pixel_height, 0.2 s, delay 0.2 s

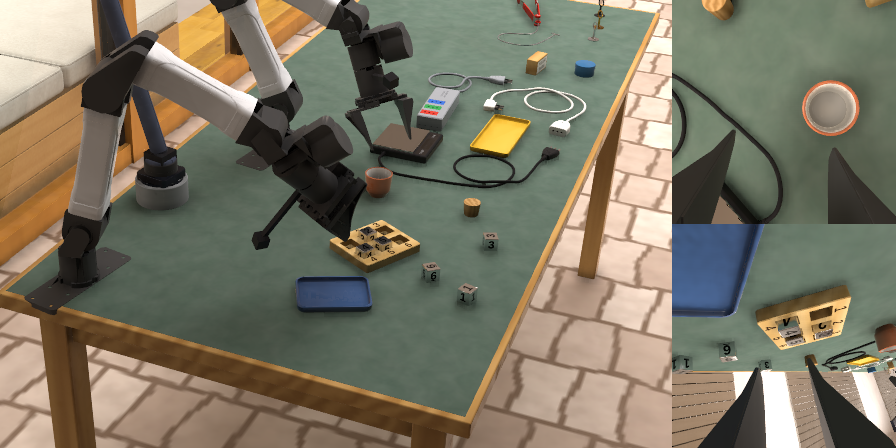R 31 956 1634, 57 69 45, -58 -5 81, 37. L 135 949 1983, 29 90 -33, -95 23 -21, 75. Camera 1047, 2 50 87, 100 -3 0

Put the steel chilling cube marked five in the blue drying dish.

R358230074503493498500
